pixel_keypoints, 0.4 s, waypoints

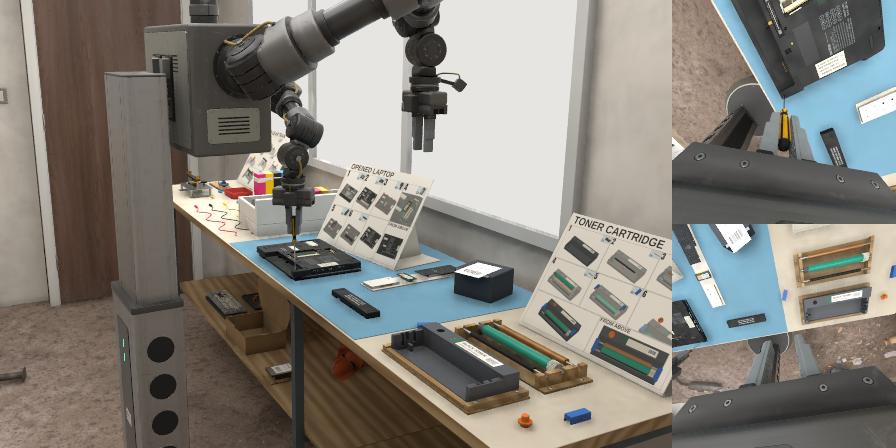R 195 -176 1616, 0 97 24, 48 21 -85, 30. L -118 16 2033, 0 97 24, 97 5 -22, 14. Base. Camera 1457, 0 -97 -24

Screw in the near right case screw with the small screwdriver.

R587301500 L458446500461506505456509495 B500500500
